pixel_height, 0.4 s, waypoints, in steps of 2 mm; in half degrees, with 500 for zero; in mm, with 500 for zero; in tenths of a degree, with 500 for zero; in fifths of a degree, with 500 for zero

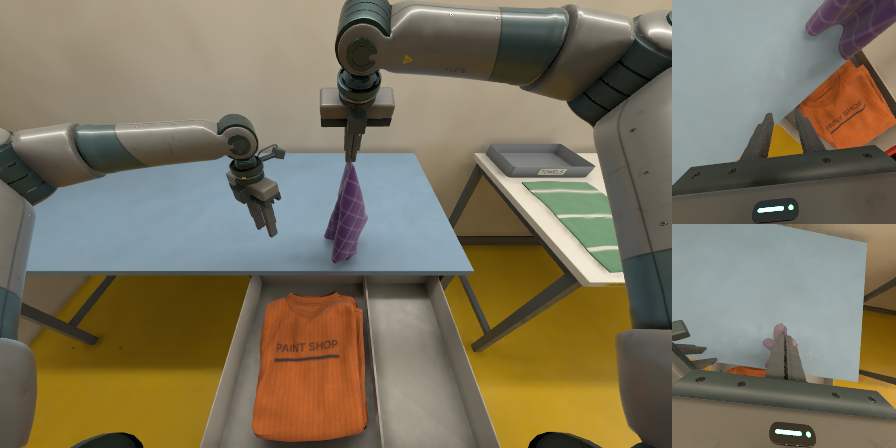R 36 267 500, -1 90 44, 100 0 2, 2. L -194 452 433, 0 100 0, 81 0 -58, 40. Base. Head 0 45. Camera 1421, 0 71 70, 100 0 0

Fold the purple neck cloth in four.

R367165558495499498498 L275226481500521500500 B500500500
